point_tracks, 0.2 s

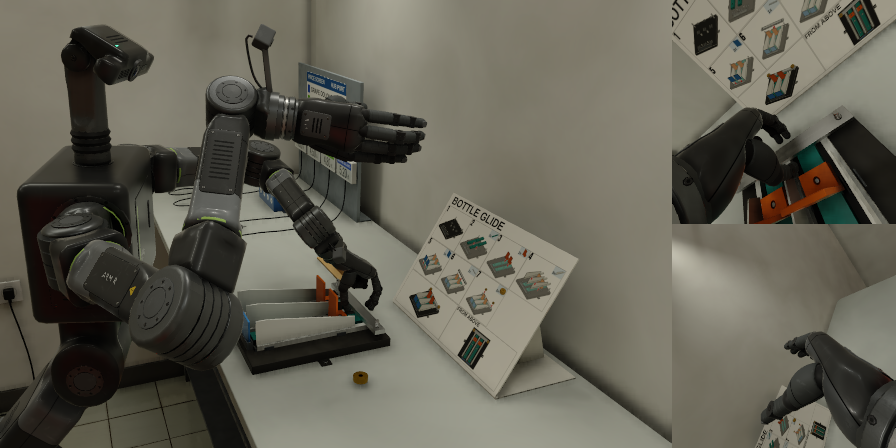R 74 -152 916, 75 -11 65, 64 35 -68, 96, tips 15 -12 123, 21 106 124, 4 106 125, -13 107 122, -28 104 102. L 52 183 1447, -3 93 35, -93 10 -34, 38, tips 15 -20 124, 24 -73 126, 6 -73 126, -10 -40 63, -21 -39 58. Base. Camera 721, 2 -94 -35
0: (322.7, 116.9, 0.838)
1: (359.8, 107.1, 0.955)
2: (416.4, 126.7, 0.876)
3: (0.015, -0.012, 0.123)
4: (0.021, 0.106, 0.124)
5: (0.004, 0.106, 0.125)
6: (-0.013, 0.107, 0.122)
7: (-0.028, 0.104, 0.102)
10: (360.0, 255.2, 1.404)
11: (346.0, 305.8, 1.437)
12: (369.7, 302.1, 1.456)
13: (0.015, -0.020, 0.124)
14: (0.024, -0.073, 0.126)
15: (0.006, -0.073, 0.126)
16: (-0.010, -0.040, 0.063)
17: (-0.021, -0.039, 0.058)
base: (0.000, 0.000, 0.000)

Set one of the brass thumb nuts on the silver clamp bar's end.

0: (322.6, 116.8, 0.838)
1: (359.7, 107.1, 0.955)
2: (416.3, 126.5, 0.876)
10: (360.2, 254.8, 1.404)
11: (346.0, 305.4, 1.436)
12: (369.9, 301.6, 1.456)
13: (0.015, -0.019, 0.124)
14: (0.023, -0.074, 0.125)
15: (0.007, -0.073, 0.126)
16: (-0.010, -0.040, 0.066)
17: (-0.021, -0.039, 0.060)
